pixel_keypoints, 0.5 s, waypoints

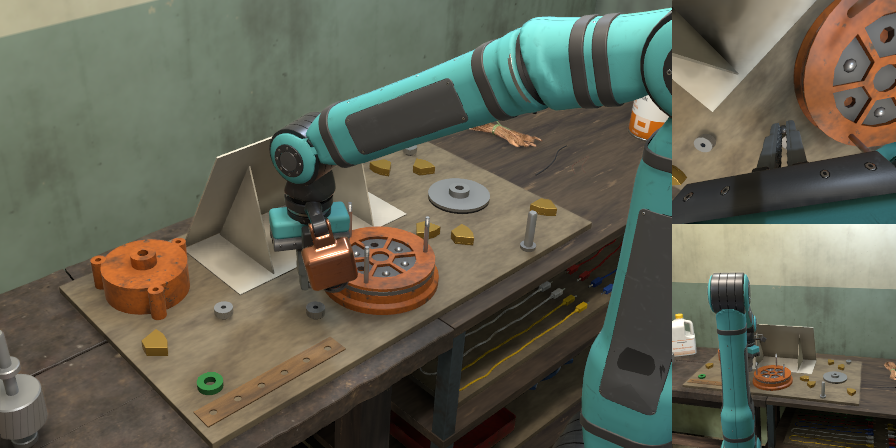R -39 84 1322, 0 84 54, 98 -11 17, 8. Camera 841, 0 -84 -54

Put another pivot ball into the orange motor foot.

R521425503513528503527527502
